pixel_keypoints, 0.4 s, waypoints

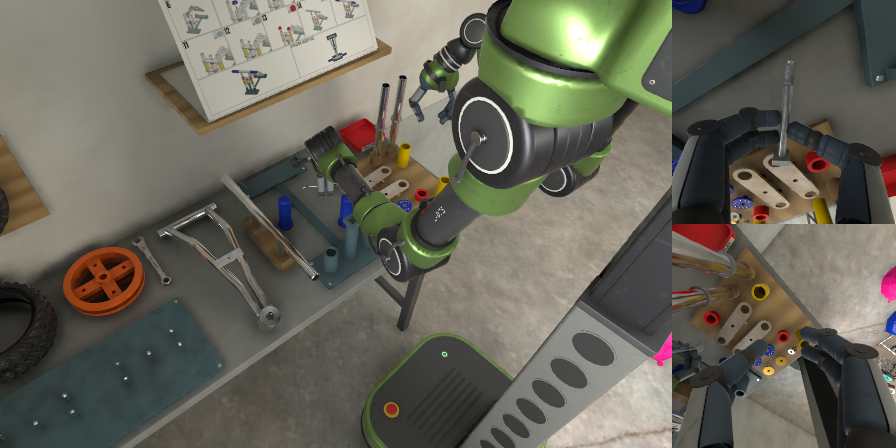R 241 -271 1215, 0 64 77, 100 -2 1, 36, tips 0 -27 145, 12 26 146, -12 26 146. L -31 -97 1292, 0 58 81, -10 -81 58, 4, tips 0 11 129, 12 -10 130, -12 -10 130. Base. Camera 960, 4 -64 -77

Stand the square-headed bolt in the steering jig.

R602276499585338500604338499t500500500i500499500m500500500 L494419418478445428477454433t500496498i500503498m500503499 B500500500
